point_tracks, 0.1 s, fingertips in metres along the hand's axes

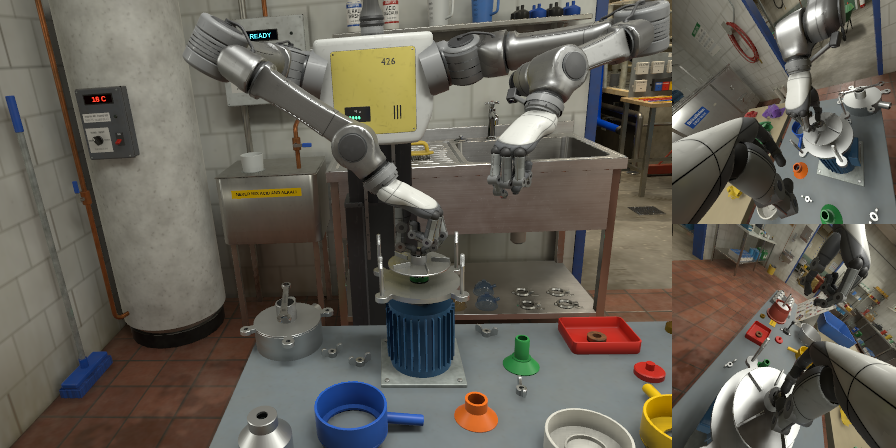R 153 54 915, 6 94 32, 97 3 -25, 0, tips 18 39 122, 19 62 122, 7 47 71, -11 45 62. L 313 -53 888, 7 94 33, 77 -26 58, 9, tips 17 -33 122, 18 -69 124, 7 -47 80, -11 -43 72. Base. Camera 602, -7 -94 -32
0: (417.6, 189.5, 0.877)
1: (412.2, 251.8, 0.918)
2: (423.1, 252.3, 0.913)
3 thumb: (0.018, 0.039, 0.122)
4 index: (0.019, 0.062, 0.122)
5 middle: (0.007, 0.047, 0.071)
6 ring: (-0.011, 0.045, 0.062)
10: (512.5, 126.4, 0.848)
11: (513.8, 191.7, 0.896)
12: (504.6, 195.3, 0.880)
13 thumb: (0.017, -0.033, 0.122)
14 index: (0.018, -0.069, 0.124)
15 middle: (0.007, -0.047, 0.080)
16 ring: (-0.011, -0.043, 0.072)
base: (0.000, 0.000, 0.000)

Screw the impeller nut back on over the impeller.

0: (417.9, 189.8, 0.881)
1: (413.3, 251.3, 0.925)
2: (423.7, 252.7, 0.915)
3 thumb: (0.019, 0.047, 0.119)
4 index: (0.020, 0.057, 0.120)
5 middle: (0.007, 0.048, 0.069)
6 ring: (-0.011, 0.046, 0.061)
10: (512.6, 126.5, 0.848)
11: (513.9, 191.8, 0.896)
12: (504.8, 195.5, 0.880)
13 thumb: (0.016, -0.033, 0.122)
15 middle: (0.006, -0.047, 0.080)
